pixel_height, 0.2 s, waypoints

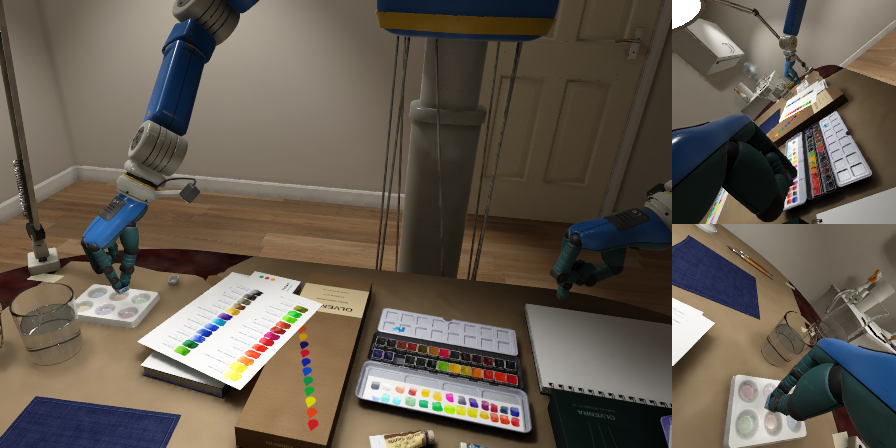R -340 447 672, 0 100 -1, -69 0 -72, 0, tips 14 39 125, 16 53 126, 6 45 63. L 316 365 543, -26 97 -2, 96 26 6, 0, tips 21 -44 80, 18 -48 125, 7 -44 75. Camera 506, 1 45 89, 100 -3 0

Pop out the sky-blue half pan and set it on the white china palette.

R119283052500500500500t503529487i505472486m500500500 L565291141t500500500i500500500m500500500
